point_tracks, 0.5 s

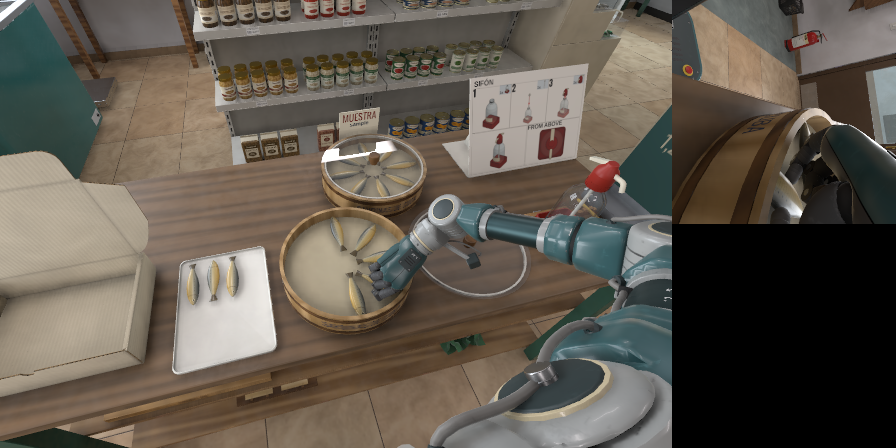R 97 133 744, -45 36 82, -52 64 -57, 12, tips 17 28 106, 17 66 108, 6 45 66, -10 42 59, -21 40 53. Base. Camera 1497, 0 -65 -76
0: (411.1, 268.2, 0.646)
1: (380.7, 275.9, 0.753)
2: (374.4, 286.3, 0.735)
3: (0.017, 0.028, 0.106)
4: (0.017, 0.066, 0.108)
5: (0.006, 0.045, 0.066)
6: (-0.010, 0.042, 0.059)
7: (-0.021, 0.040, 0.053)
base: (0.000, 0.000, 0.000)

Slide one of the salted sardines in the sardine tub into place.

0: (410.9, 268.5, 0.647)
1: (380.5, 276.5, 0.754)
2: (374.4, 286.5, 0.737)
3: (0.016, 0.028, 0.106)
4: (0.018, 0.066, 0.108)
7: (-0.022, 0.040, 0.054)
